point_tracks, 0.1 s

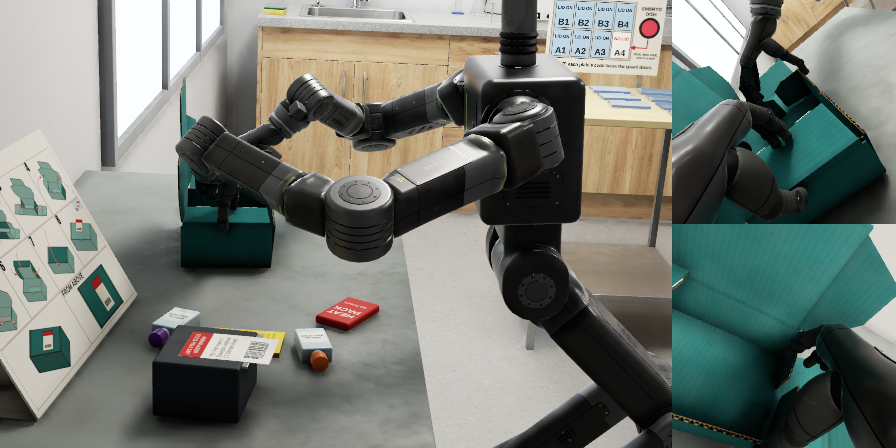R -183 -65 2036, -16 98 12, -99 -15 -4, 96, tips 15 -17 119, 21 98 126, 6 112 123, -13 98 122, -28 97 106. L -189 -18 1834, -3 83 56, -3 56 -83, 53, tips 15 -13 124, 24 -81 126, 7 -80 125, -10 -40 66, -22 -39 59. Base. Camera 1490, 4 -95 -30
0: (248.9, 126.9, 2.022)
1: (269.5, 193.8, 2.039)
2: (209.4, 184.3, 2.034)
3: (0.015, -0.017, 0.119)
4: (0.021, 0.098, 0.126)
5: (0.006, 0.112, 0.123)
6: (-0.013, 0.098, 0.122)
7: (-0.028, 0.097, 0.106)
10: (223.4, 152.6, 1.767)
11: (222.5, 224.6, 1.804)
12: (227.6, 201.2, 1.864)
13: (0.015, -0.013, 0.124)
14: (0.024, -0.081, 0.126)
15: (0.007, -0.080, 0.125)
16: (-0.010, -0.040, 0.066)
17: (-0.022, -0.039, 0.059)
base: (0.000, 0.000, 0.000)

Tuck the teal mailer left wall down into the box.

0: (246.8, 130.6, 2.024)
1: (268.8, 196.5, 2.040)
2: (210.6, 189.5, 2.037)
3: (0.015, -0.015, 0.120)
5: (0.004, 0.106, 0.125)
6: (-0.013, 0.099, 0.122)
7: (-0.028, 0.099, 0.105)
10: (222.5, 157.8, 1.770)
11: (221.7, 229.1, 1.810)
12: (227.1, 204.9, 1.869)
15: (0.007, -0.082, 0.126)
17: (-0.021, -0.040, 0.059)
